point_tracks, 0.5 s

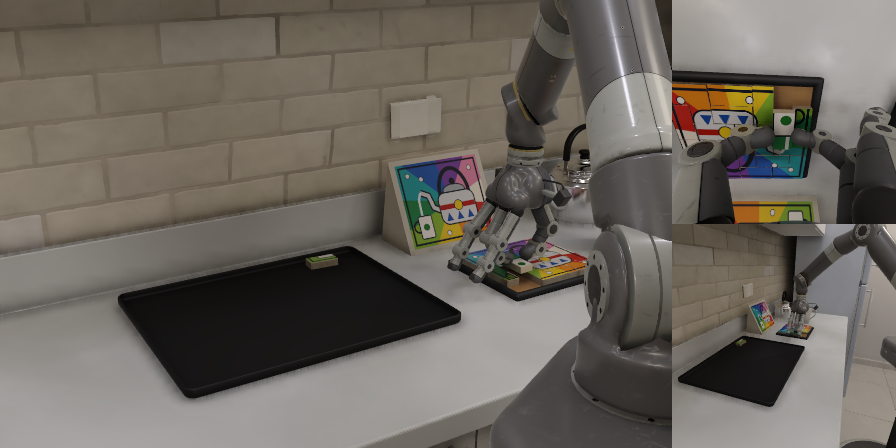R 316 63 1387, -1 95 31, -88 14 -46, 19, tips 0 -23 158, 30 110 169, 0 19 161, -30 110 168. Base. Camera 562, -1 -94 -33
0: (520.5, 193.3, 1.350)
1: (523.0, 257.1, 1.396)
2: (506.0, 260.7, 1.378)
3: (0.000, -0.023, 0.158)
4: (0.030, 0.110, 0.169)
5: (0.000, 0.019, 0.161)
6: (-0.030, 0.110, 0.168)
base: (0.000, 0.000, 0.000)

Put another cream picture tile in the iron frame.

0: (519.5, 200.2, 1.353)
1: (519.3, 264.4, 1.396)
2: (508.8, 266.7, 1.385)
3: (0.000, -0.021, 0.156)
4: (0.030, 0.116, 0.164)
5: (0.000, 0.016, 0.159)
base: (0.000, 0.000, -0.001)
